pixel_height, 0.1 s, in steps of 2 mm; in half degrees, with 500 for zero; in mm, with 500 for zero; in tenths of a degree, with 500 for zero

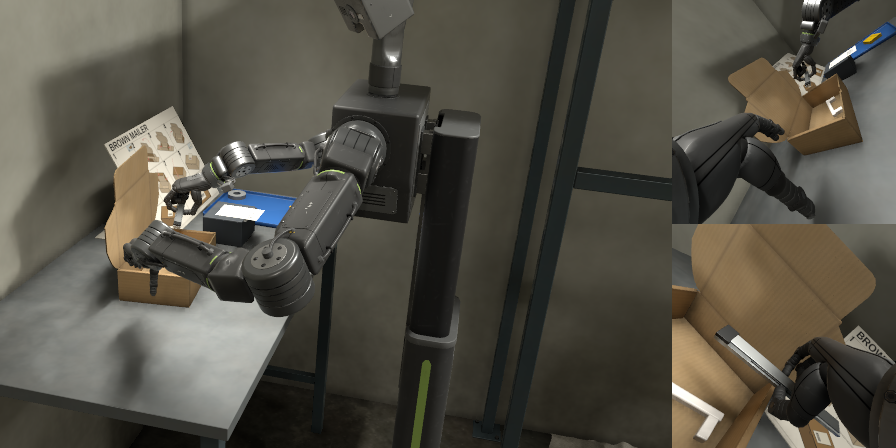R -340 712 1665, -28 96 -1, -96 -28 -9, 7, tips 15 25 90, 16 51 92, 5 38 52, -9 35 47, -18 35 43. L -332 696 1313, -15 94 31, 40 35 -85, 81, tips 12 11 103, 20 -89 104, 6 -89 105, -9 -34 56, -18 -33 51. Base. Camera 1699, 3 39 92, 100 -7 0

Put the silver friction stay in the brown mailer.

R166223492499508502493t501509496i501491496m500500500r500500500l500499501 L147272501t500499501i500500500m500500500r500500501l500500500 B500500500
